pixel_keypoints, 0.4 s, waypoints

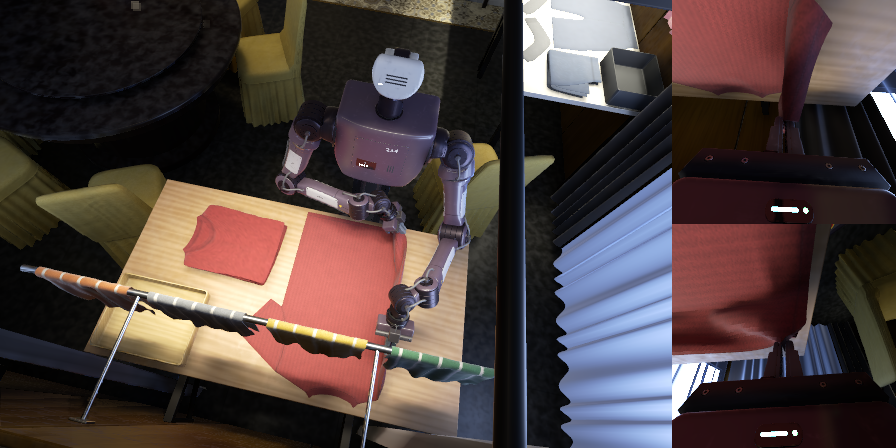R 259 23 1520, 52 49 70, 21 -87 45, 5. L 166 399 1235, -12 87 47, 98 19 -9, 3. Base. Camera 2265, 4 -45 -89

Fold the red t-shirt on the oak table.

R552484500564513498566501502 L558644499555688499545685500 B500500500
